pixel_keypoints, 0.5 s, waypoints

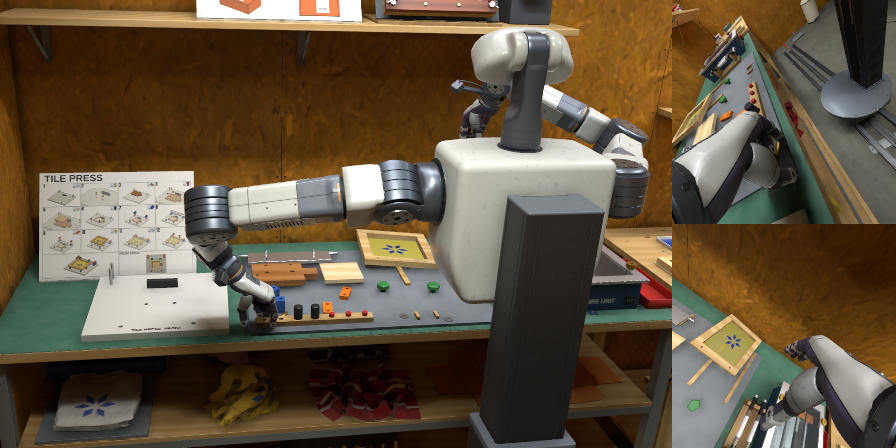R 359 -209 1879, -4 93 36, -17 -36 92, 96, tips 15 -12 123, 21 106 124, 4 106 125, -13 107 122, -28 104 102. L -185 246 1696, -4 93 35, -99 2 -16, 22, tips 15 -21 125, 15 -73 125, 6 -43 74, -10 -40 66, -21 -39 60. Base. Camera 869, 4 -93 -36

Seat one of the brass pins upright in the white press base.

R638314500 L426583506418651507433650506t500500500i500500500m500500501r500500500l500500499 B500500500
